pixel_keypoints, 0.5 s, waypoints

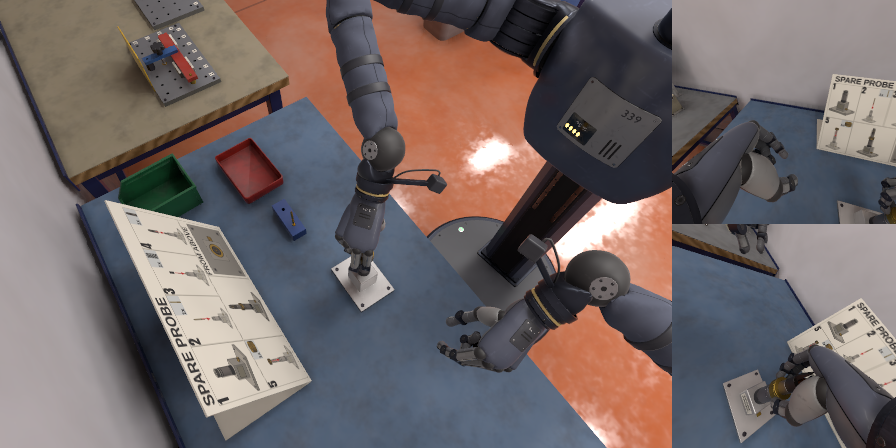R 58 58 830, 1 47 89, -34 83 -43, 25, tips 15 27 124, 24 67 125, 6 67 125, -10 41 57, -22 41 51. L 177 172 664, -55 14 82, 43 -79 43, 15, tips 15 -26 125, 15 -67 125, 6 -44 75, -10 -40 66, -21 -39 60. Base. Camera 1723, -1 -47 -88

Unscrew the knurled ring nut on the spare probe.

R531500499526533495530553502t501515496i498491498m500493498r500502499l500500500 L680673500615651499609677502t500499499i499500500m500500500r499500500l500500500 B500500500
